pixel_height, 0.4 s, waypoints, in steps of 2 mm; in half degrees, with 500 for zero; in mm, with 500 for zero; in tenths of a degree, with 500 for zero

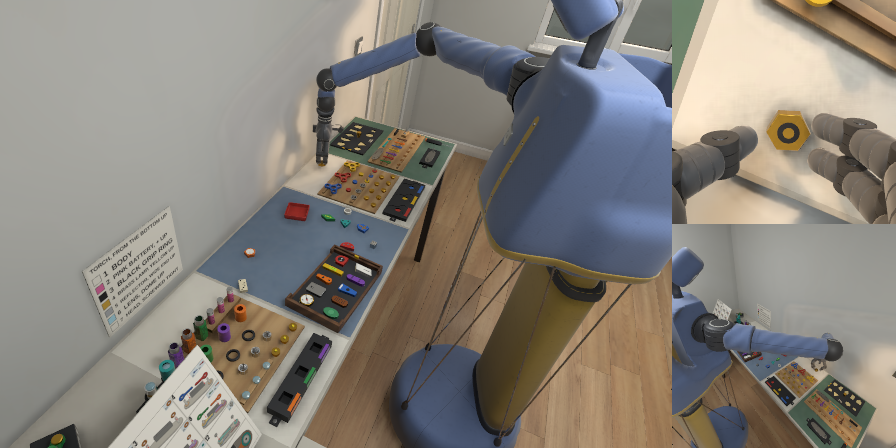R 15 1041 1743, 0 100 0, -3 0 -100, 41, tips 0 -32 176, 15 31 178, -15 31 178. Base. Camera 1901, 5 63 77, 100 -7 0

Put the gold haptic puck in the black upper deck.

R321159422501502501491t500504500i500496500m500495500
